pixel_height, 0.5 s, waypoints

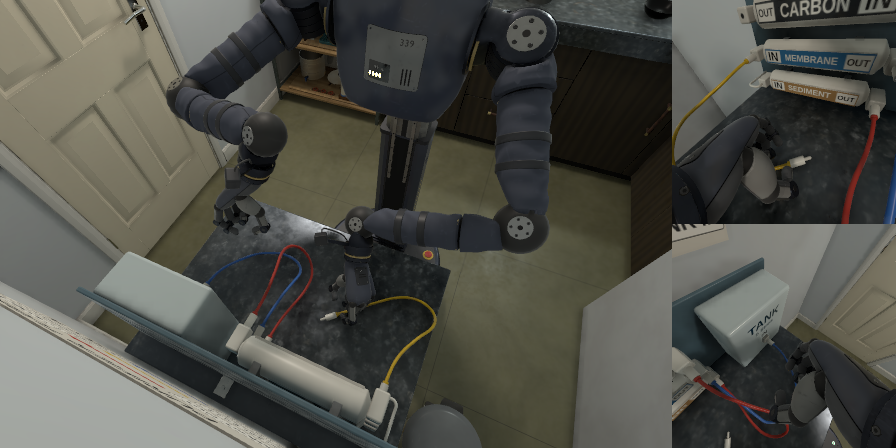R -201 601 382, 18 91 -38, -95 26 16, 20, tips 17 22 106, 17 71 108, 6 44 74, -10 40 66, -22 40 59. L -27 815 304, -44 88 -18, -38 0 93, 20, tips 17 -23 106, 17 -71 108, 6 -44 74, -10 -40 66, -22 -39 59. Base. Camera 855, -3 83 56, 100 4 0

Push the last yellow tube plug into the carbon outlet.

R247234254t500499501i500501500m500500500r500500500l500500499 L333313014503505492501t500500500m500500500r500500500l500500500 B500500500
